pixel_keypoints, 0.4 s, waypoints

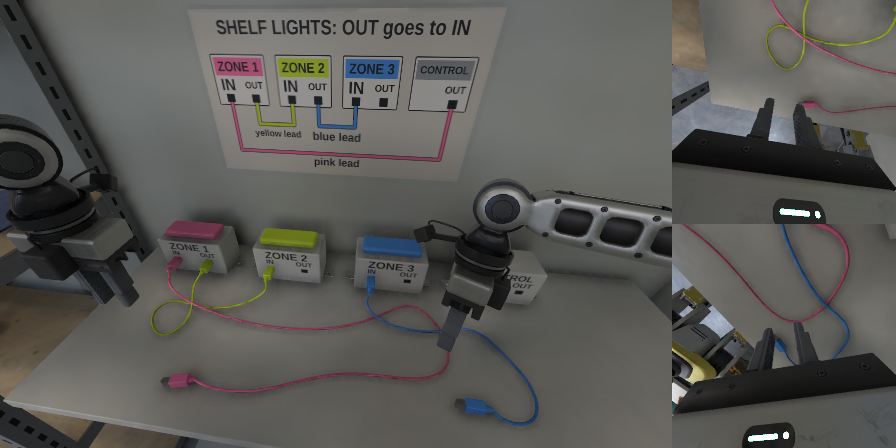R 171 167 416, -18 92 35, 53 -21 82, 28. L -310 100 386, 0 81 59, 99 8 -11, 28. Base. Head -3 36. Camera 451, 0 -81 -59

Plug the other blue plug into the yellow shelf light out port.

R659606472649742416637705441 L232501500 B500500500
